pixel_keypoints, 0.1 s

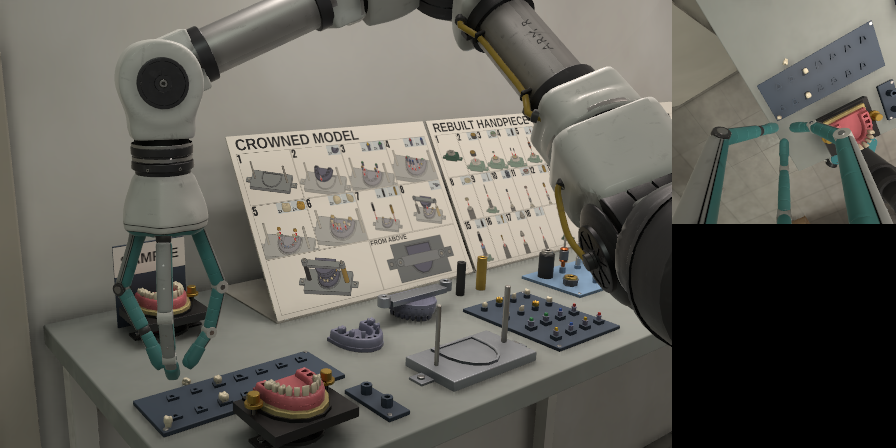R -171 145 760, -1 97 25, 93 10 -36, 20, tips 0 -16 200, 14 8 200, -14 8 200. Base. Camera 417, 1 -97 -25

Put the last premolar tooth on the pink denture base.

R322572506317725509339740501t500500500i500500500m500500500 B500500500
